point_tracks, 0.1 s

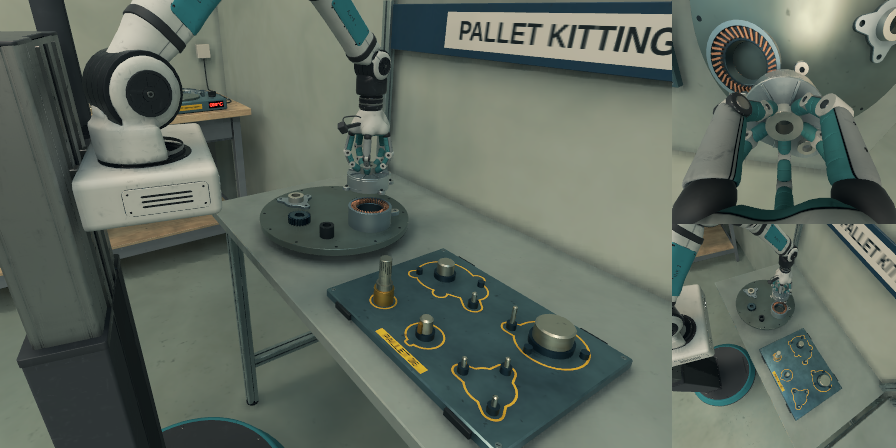R 85 -152 1144, -1 90 44, 17 -43 88, 39, tips 0 -26 146, 26 -8 146, 16 22 146, -16 23 146, -25 -8 146. Base. Camera 497, 0 -90 -44
0: (369.2, 119.4, 1.091)
1: (366.1, 168.8, 1.118)
2: (368.4, 161.7, 1.170)
3: (0.000, -0.026, 0.146)
4: (0.026, -0.008, 0.146)
5: (0.016, 0.022, 0.146)
6: (-0.016, 0.023, 0.146)
7: (-0.025, -0.008, 0.146)
base: (0.000, 0.000, 0.000)

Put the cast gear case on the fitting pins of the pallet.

0: (378.2, 121.2, 1.056)
1: (372.6, 170.9, 1.091)
2: (378.8, 165.9, 1.126)
3: (0.000, 0.000, 0.131)
4: (-0.008, 0.001, 0.124)
5: (-0.005, -0.007, 0.123)
6: (0.004, -0.006, 0.124)
7: (0.006, 0.003, 0.124)
